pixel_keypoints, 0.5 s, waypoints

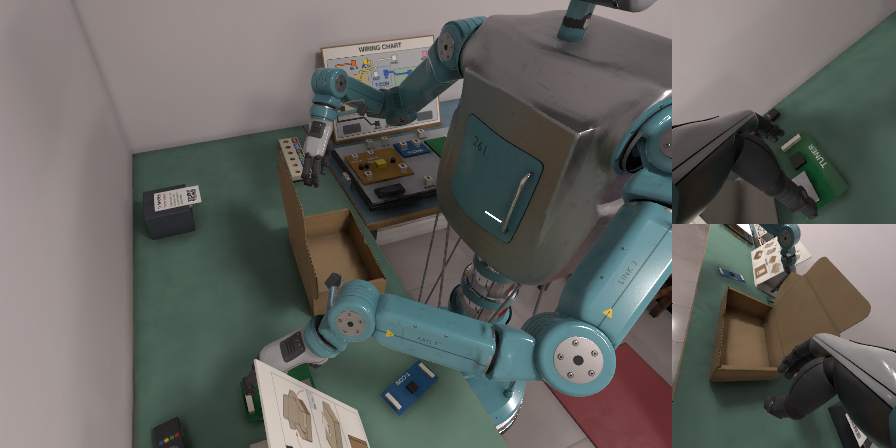R -42 -119 983, -1 74 67, -38 62 -69, 40, tips 15 20 124, 21 74 125, 4 75 125. L -90 261 691, -7 66 75, 94 -21 27, 96, tips 15 11 124, 21 -104 125, 4 -104 125. Base. Camera 728, 1 -74 -67

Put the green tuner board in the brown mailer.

R481363500488417502476438497t501500500i500501500m500500500 L447701550480724542419755546t500500500i500500500m500500500 B500500500
